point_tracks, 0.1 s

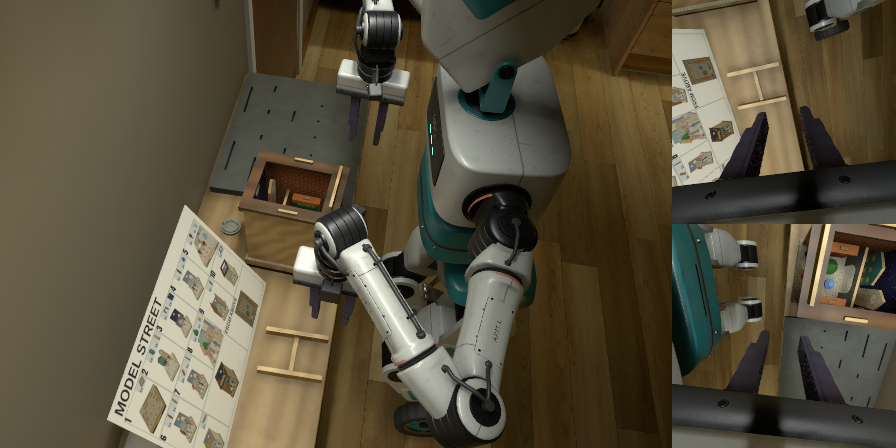R 59 -182 1252, -7 58 81, -98 -21 7, 38. L -9 158 1082, -6 57 82, 98 20 -7, 42. Base. Camera 1207, 6 -57 -82
0: (370.6, 90.1, 1.154)
1: (377.6, 137.1, 1.250)
2: (350.0, 131.5, 1.254)
10: (334.1, 278.5, 0.984)
11: (347.2, 315.8, 1.080)
12: (312.8, 308.2, 1.085)
base: (0.000, 0.000, 0.000)

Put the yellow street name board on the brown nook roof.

0: (377.1, 81.5, 1.164)
1: (383.9, 128.5, 1.261)
2: (356.5, 122.9, 1.265)
10: (334.0, 278.5, 0.984)
11: (347.1, 315.9, 1.080)
12: (312.7, 308.3, 1.085)
